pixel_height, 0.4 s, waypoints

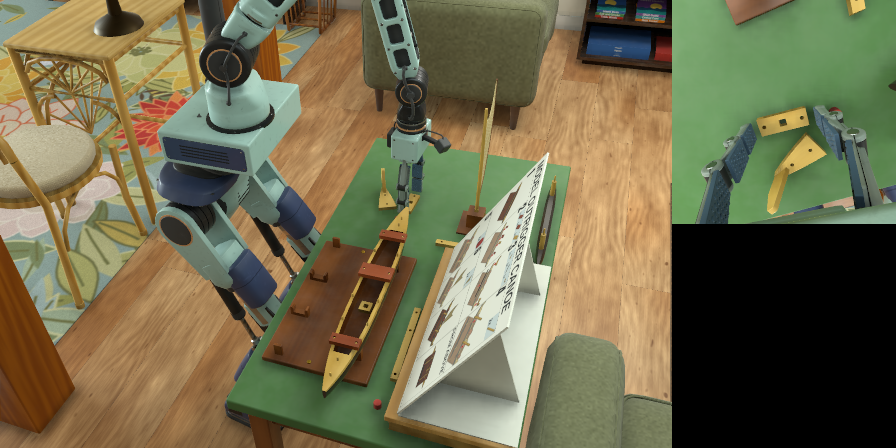R 116 970 1257, 0 100 0, -42 0 -91, 78. Base. Camera 1001, -4 64 77, 100 6 0

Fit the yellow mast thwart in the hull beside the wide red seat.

R409196024500500500500 B500500500
